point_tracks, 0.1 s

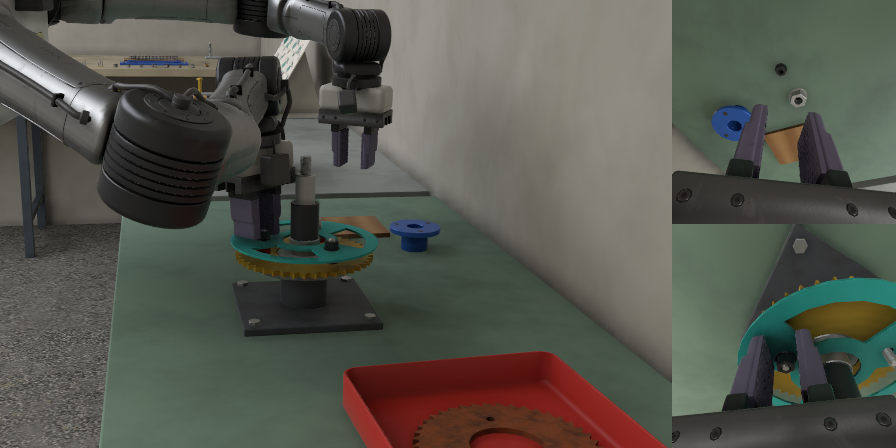R -99 2 1139, 3 97 22, 65 -19 74, 23. L 26 -96 1310, -3 96 27, -95 -11 30, 30. Base. Camera 418, 3 -96 -27
0: (250.9, 129.2, 1.112)
1: (243.2, 228.0, 1.123)
2: (267.8, 221.5, 1.155)
10: (356.0, 72.8, 1.278)
11: (336.9, 155.1, 1.318)
12: (369.8, 158.1, 1.303)
base: (0.000, 0.000, 0.000)

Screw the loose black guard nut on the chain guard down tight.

0: (246.7, 130.3, 1.104)
1: (247.5, 230.3, 1.114)
2: (258.6, 221.3, 1.154)
10: (356.0, 72.6, 1.278)
11: (336.9, 155.0, 1.317)
12: (369.8, 158.0, 1.302)
